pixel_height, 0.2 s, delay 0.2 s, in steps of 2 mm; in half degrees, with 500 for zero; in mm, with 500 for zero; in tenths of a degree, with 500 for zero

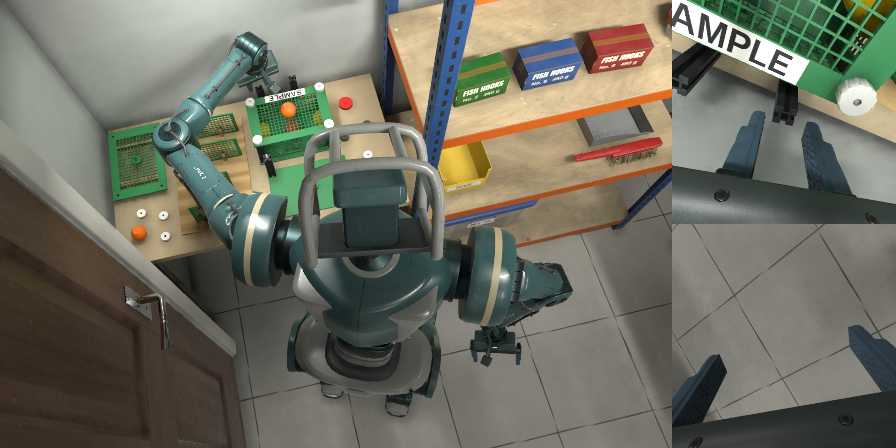R 382 1770 303, 19 92 -33, -96 24 12, 110. L -281 1293 963, -11 97 23, -91 0 -42, 34. Base. Camera 2205, -5 92 39, 100 5 0

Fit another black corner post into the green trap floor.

R495358217 L259089442500501500481 B500500500
